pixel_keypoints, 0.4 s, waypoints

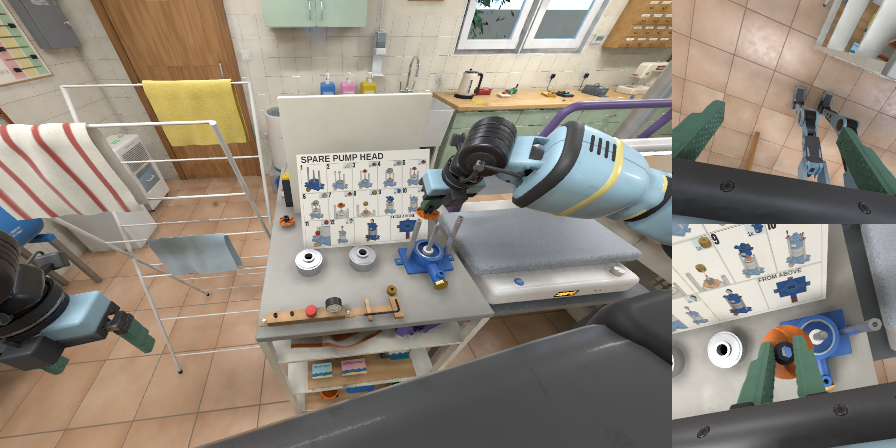R 232 -48 565, -5 36 93, 99 -7 8, 19. L -361 201 356, 0 75 66, 97 -16 18, 110. Base. Head -14 41. Camera 565, 0 -75 -66

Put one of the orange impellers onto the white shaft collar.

R635434546603472539610472536 L202635501314675500218709500 B500500500
